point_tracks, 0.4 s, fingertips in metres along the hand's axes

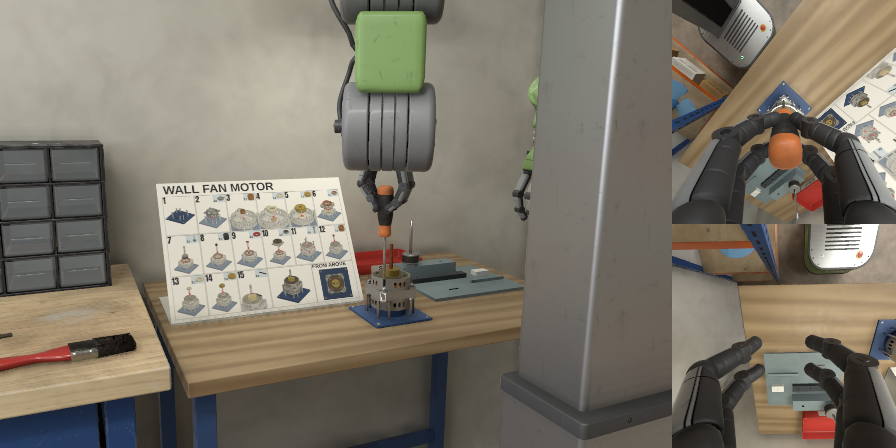R 446 -21 1299, -1 98 18, -91 7 -41, 48, tips 19 -32 146, 18 32 147, -18 32 147, -18 -32 147. L 98 -38 1173, -1 98 18, -91 -9 40, 8, tips 19 13 146, 18 -11 146, -18 -11 146, -18 12 146. Base. Camera 423, 1 -98 -19
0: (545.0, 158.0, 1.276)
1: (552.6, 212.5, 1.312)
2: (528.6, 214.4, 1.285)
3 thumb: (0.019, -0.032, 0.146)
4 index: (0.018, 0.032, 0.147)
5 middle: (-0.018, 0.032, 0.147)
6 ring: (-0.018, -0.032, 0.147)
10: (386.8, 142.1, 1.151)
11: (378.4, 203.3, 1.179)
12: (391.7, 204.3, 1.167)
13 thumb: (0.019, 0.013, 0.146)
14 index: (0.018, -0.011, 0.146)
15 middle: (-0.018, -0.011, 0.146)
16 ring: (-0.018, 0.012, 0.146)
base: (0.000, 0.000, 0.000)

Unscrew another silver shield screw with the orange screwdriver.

0: (545.0, 157.8, 1.276)
1: (552.6, 212.4, 1.312)
2: (528.6, 214.2, 1.285)
5 middle: (-0.018, 0.031, 0.147)
10: (386.0, 141.5, 1.152)
11: (382.7, 202.4, 1.184)
12: (386.0, 203.9, 1.165)
13 thumb: (0.018, 0.003, 0.142)
14 index: (0.019, 0.007, 0.138)
15 middle: (-0.017, 0.006, 0.138)
16 ring: (-0.017, -0.009, 0.136)
